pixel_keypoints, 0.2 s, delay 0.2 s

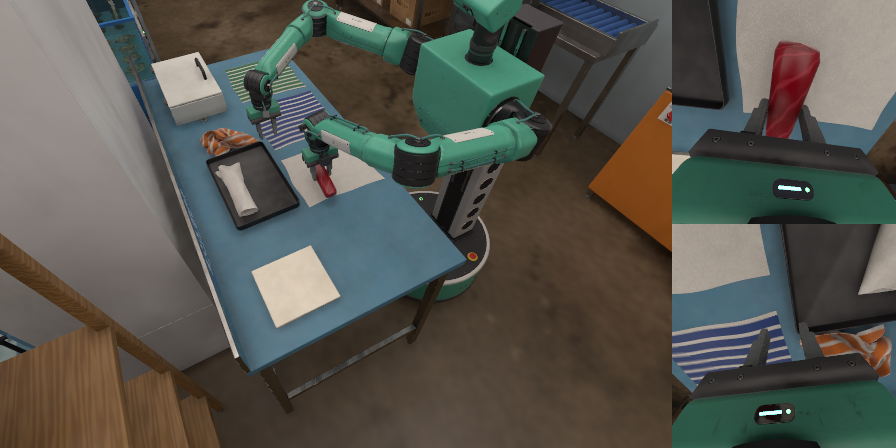R -256 -341 1358, 1 60 80, -88 38 -28, 44. L -50 -172 1243, 2 59 81, 90 -37 25, 45. Base. Camera 967, -1 -60 -80

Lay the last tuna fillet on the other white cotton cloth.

R427322502440359502425367502 L485370537493406533480413535
